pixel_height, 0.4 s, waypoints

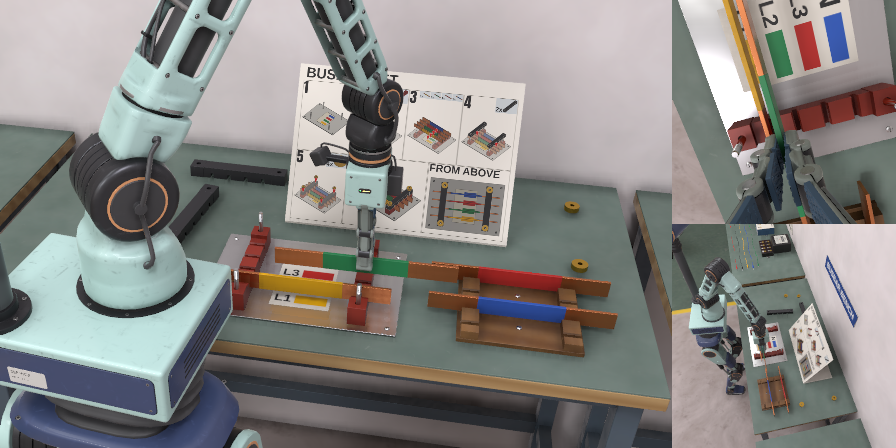R 72 765 1071, 2 100 0, 16 -1 99, 4. Base. Camera 860, 2 55 84, 100 -3 0

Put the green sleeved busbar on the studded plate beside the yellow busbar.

R310248086500500502496 B500500500
